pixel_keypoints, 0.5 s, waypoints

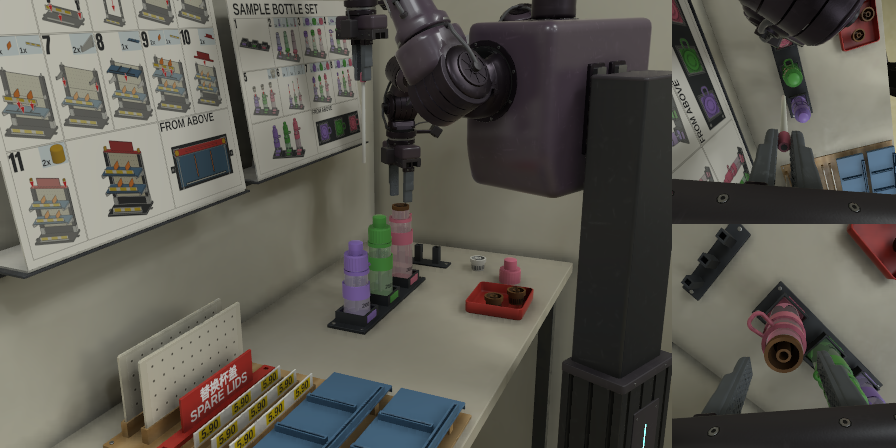R 153 -71 1661, 2 96 29, 36 26 -89, 61. L 56 -315 1481, 4 95 30, 66 20 -72, 11. Base. Camera 632, -3 -96 -28

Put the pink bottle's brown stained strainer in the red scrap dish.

R564393504556461504571472504 L524188500530277502522276499 B500500500
